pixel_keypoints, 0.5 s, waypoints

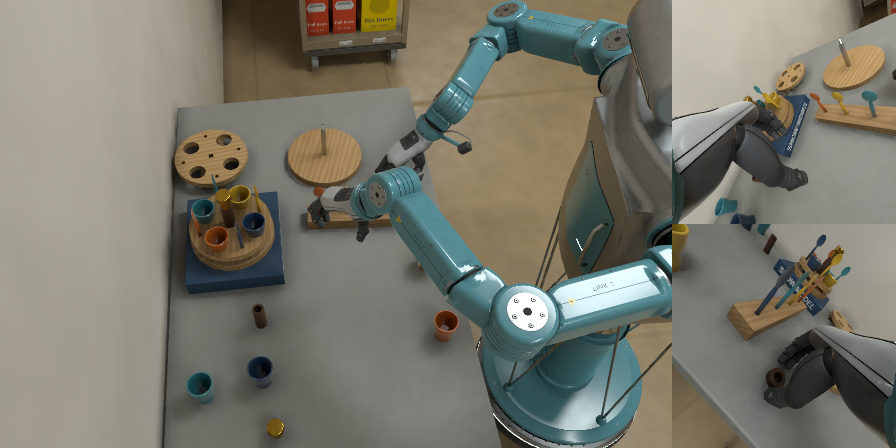R 151 -102 1495, 1 59 81, -96 24 -16, 44, tips 15 17 124, 21 75 125, 4 76 125. L 12 6 1232, 1 59 81, 85 42 -31, 63, tips 15 -8 125, 21 -86 126, 4 -86 125. Base. Camera 1170, -2 -59 -81

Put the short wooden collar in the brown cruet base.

R569383503573432502557439504t500512500i500489500m500487500 L505444500525518499486489501t500499500i500499500m500500500
